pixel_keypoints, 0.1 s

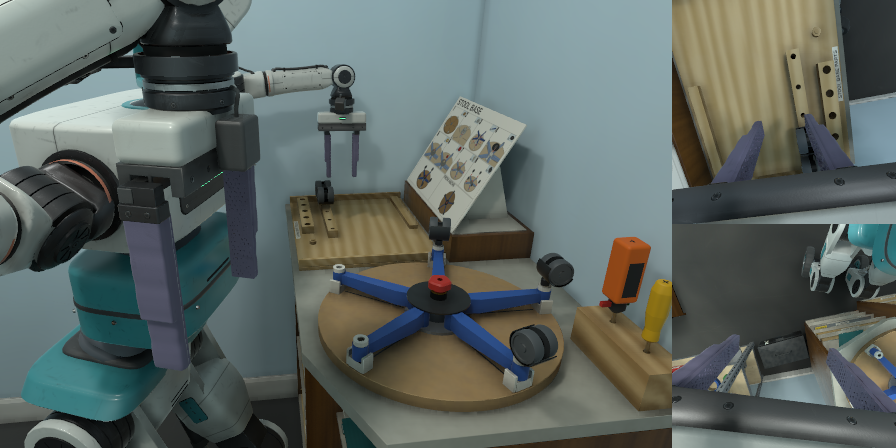R -105 66 427, 0 92 39, 22 -38 90, 128. L 15 -145 1409, 0 95 31, -100 3 -9, 60. Base. Camera 1350, 0 -92 -39

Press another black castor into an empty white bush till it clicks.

R362411500 L493360533479422531507421533 B500500500
